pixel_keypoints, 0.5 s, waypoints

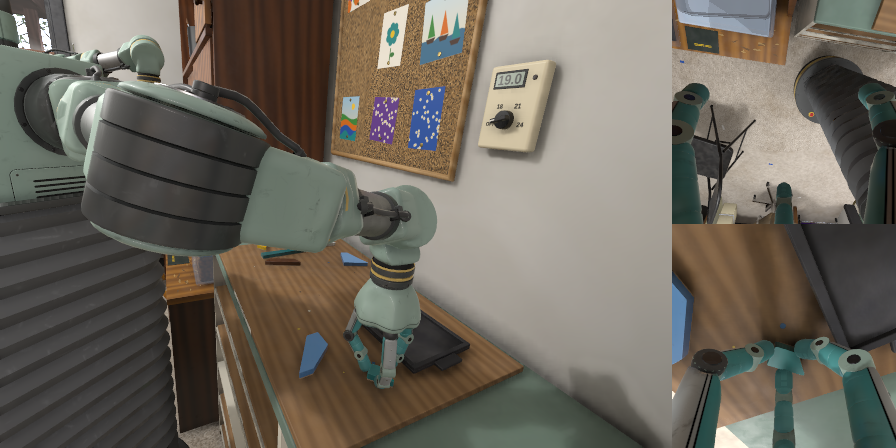R 65 220 482, -8 95 29, 88 20 -43, 24, tips 0 -19 146, 18 10 146, -17 10 146. L -547 -250 948, -8 95 29, 91 19 -37, 142, tips 0 82 147, 71 -41 147, -71 -41 147. Base. Camera 374, 8 -95 -29

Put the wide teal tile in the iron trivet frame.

R553582494534682490552693502t500504498i495497498m506497497 L315312500338379500301372500 B500500500
